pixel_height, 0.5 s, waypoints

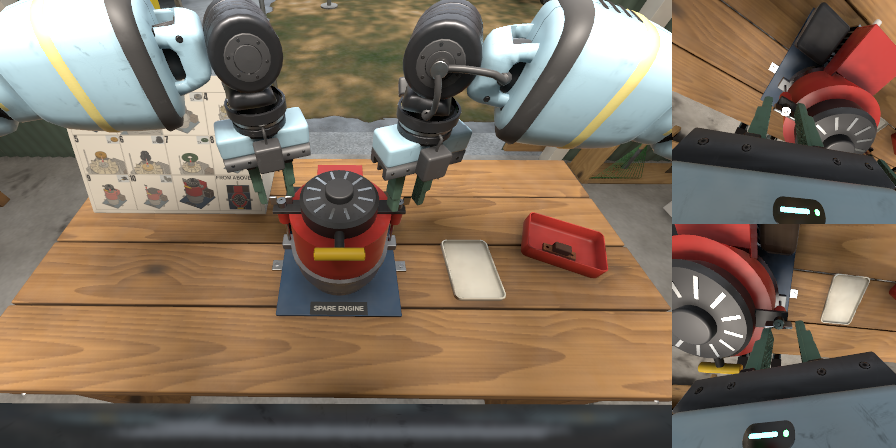R 107 325 304, 1 100 -1, 95 -1 32, 32. L -94 325 320, 0 100 0, 95 0 32, 32. Base. Head 0 52. Camera 546, 0 79 62, 100 0 0

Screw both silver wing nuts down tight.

R400195221501500500501 L279193221500500500501 B500500500
